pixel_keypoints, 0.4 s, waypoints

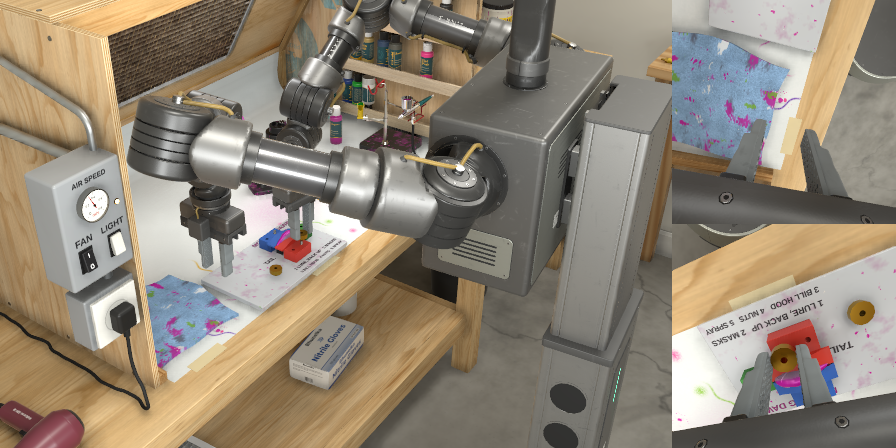R -70 12 1774, 0 85 53, -69 39 -61, 25. L -210 71 1537, 1 84 54, 81 31 -49, 35. Base. Camera 1025, -1 -85 -53

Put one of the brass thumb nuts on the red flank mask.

R464438503470508501459519505 L376472501393566500370551501 B500500500
